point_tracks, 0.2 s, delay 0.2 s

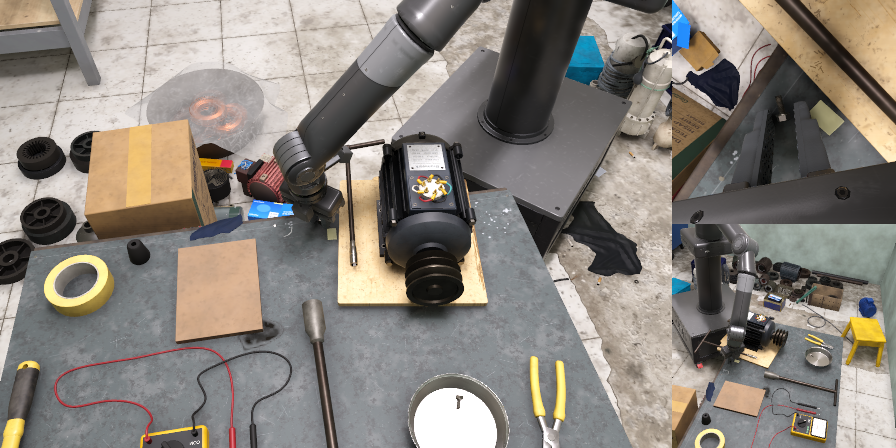R -32 -9 1101, 13 44 89, 86 40 -32, 20. Camera 871, -1 -62 -78
0: (308.9, 188.6, 0.995)
1: (310.5, 214.5, 1.108)
2: (327.4, 222.3, 1.095)

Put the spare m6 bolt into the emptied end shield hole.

0: (308.9, 189.7, 0.997)
1: (310.6, 215.5, 1.110)
2: (327.5, 223.3, 1.098)
